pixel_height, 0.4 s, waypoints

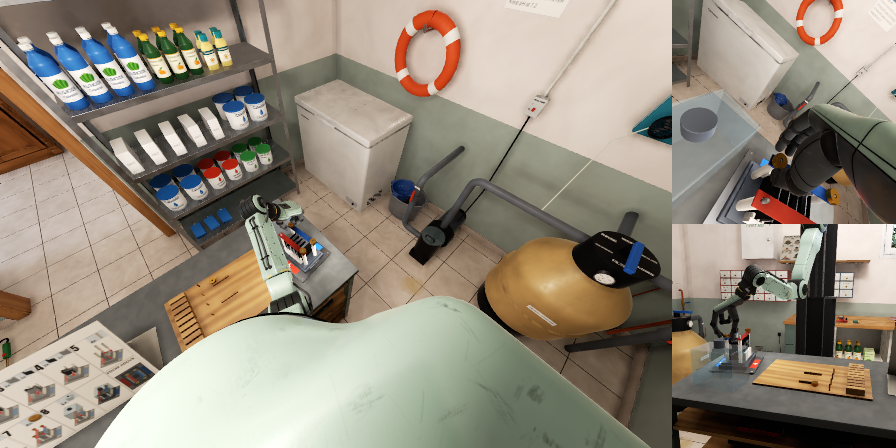R -192 778 553, 1 100 -1, 65 0 76, 30, tips 19 33 148, 31 79 150, 8 84 150, -13 49 79. Base. Camera 940, 0 82 58, 100 0 0

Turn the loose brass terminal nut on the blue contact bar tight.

R290223162501435501489t500505500i500495500m500493499r500500501 B500500501
